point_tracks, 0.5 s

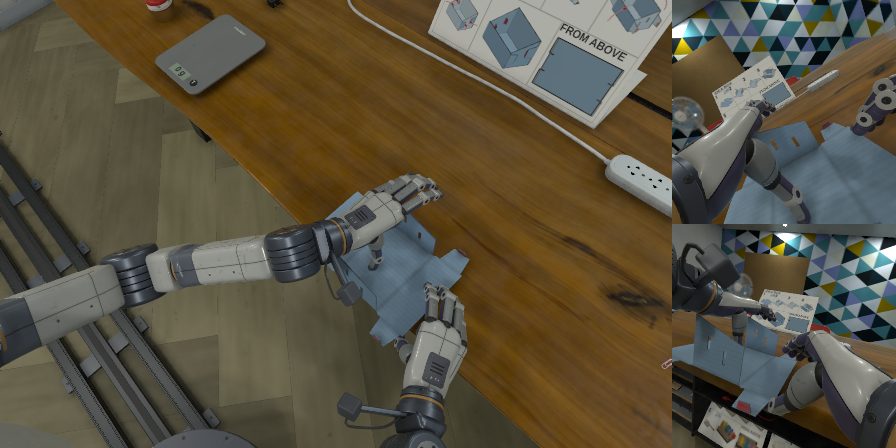R 127 143 747, -4 -32 95, 48 -84 -27, 81, tips 15 -2 125, 21 94 125, 4 94 125, -12 95 122, -28 96 107. L 122 13 802, 58 21 79, -61 75 25, 96, tips 15 36 107, 21 -130 107, 4 -131 108, -13 -130 104, -30 -123 86. Camera 758, -9 -48 -87
0: (432.3, 358.0, 0.633)
1: (398.5, 337.4, 0.760)
2: (431.8, 287.6, 0.733)
3: (0.015, -0.002, 0.125)
4: (0.021, 0.094, 0.125)
5: (0.004, 0.094, 0.125)
6: (-0.012, 0.095, 0.122)
7: (-0.028, 0.096, 0.107)
10: (369.8, 215.0, 0.707)
11: (384.8, 255.6, 0.817)
12: (428.9, 204.5, 0.788)
13: (0.015, 0.036, 0.107)
14: (0.021, -0.130, 0.107)
15: (0.004, -0.131, 0.108)
16: (-0.013, -0.130, 0.104)
17: (-0.030, -0.123, 0.086)

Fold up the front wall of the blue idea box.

0: (440.5, 350.6, 0.616)
1: (392.6, 323.6, 0.736)
2: (442.0, 283.5, 0.719)
3: (0.016, 0.000, 0.124)
6: (-0.013, 0.095, 0.122)
10: (369.5, 220.5, 0.720)
11: (385.3, 258.3, 0.830)
12: (428.1, 208.0, 0.799)
13: (0.014, 0.038, 0.104)
15: (0.004, -0.130, 0.108)
16: (-0.013, -0.131, 0.104)
17: (-0.030, -0.125, 0.083)
